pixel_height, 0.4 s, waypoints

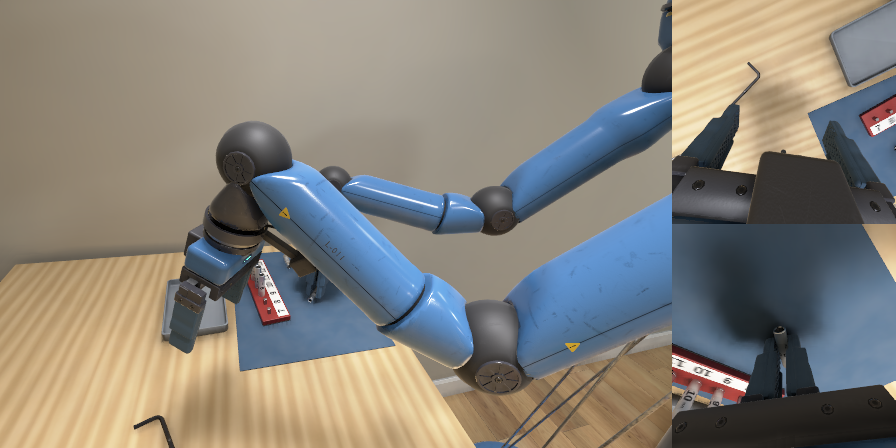R -6 451 634, -9 98 -18, 94 2 -34, 11. L -138 317 377, -29 96 7, 30 3 95, 94. Camera 470, 3 42 91, 100 -8 0

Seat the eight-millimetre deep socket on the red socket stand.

R313283038519481513489 L209313154
